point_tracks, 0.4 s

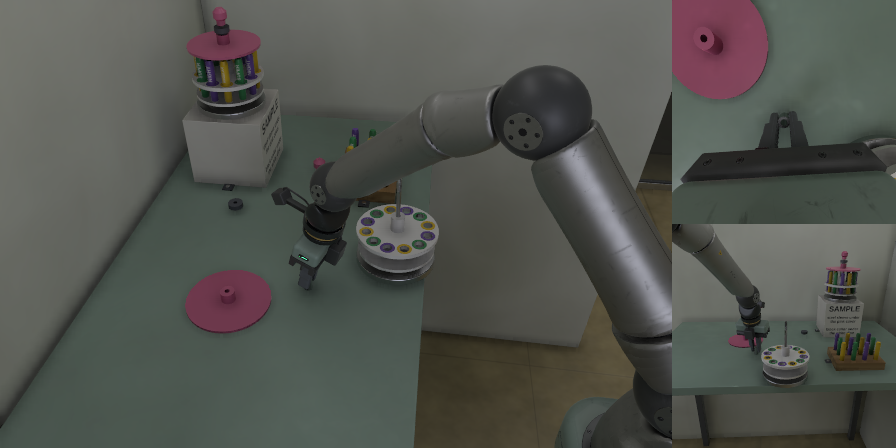R -51 96 1068, -22 69 69, 44 -56 70, 14. Base. Camera 767, -2 -78 -62
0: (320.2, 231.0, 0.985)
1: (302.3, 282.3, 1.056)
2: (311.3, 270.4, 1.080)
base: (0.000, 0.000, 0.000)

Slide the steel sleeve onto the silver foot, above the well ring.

0: (336.3, 198.1, 0.957)
1: (317.4, 251.7, 1.031)
2: (325.4, 242.0, 1.051)
